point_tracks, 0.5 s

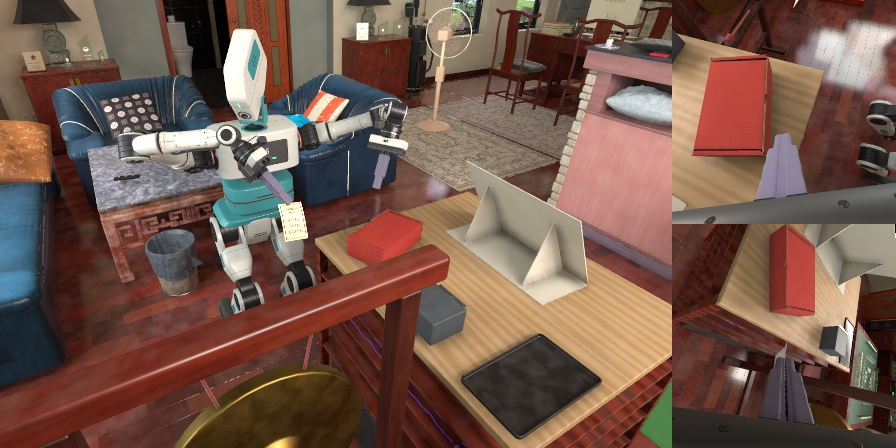R -148 -70 1287, 66 75 8, 44 -30 -84, 0. L 142 -135 1475, -25 96 11, -84 -27 47, 0. Base. Camera 1680, 0 -85 -53
0: (259.5, 170.0, 1.277)
1: (285.1, 201.1, 1.295)
2: (287.4, 198.8, 1.278)
10: (385.1, 150.4, 1.462)
11: (373.4, 183.6, 1.479)
12: (378.5, 184.9, 1.470)
base: (0.000, 0.000, 0.000)

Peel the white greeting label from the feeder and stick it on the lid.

0: (295.3, 172.8, 1.271)
1: (324.6, 198.8, 1.306)
2: (327.8, 196.2, 1.290)
10: (403.4, 161.7, 1.463)
11: (395.0, 195.6, 1.459)
12: (401.0, 196.4, 1.455)
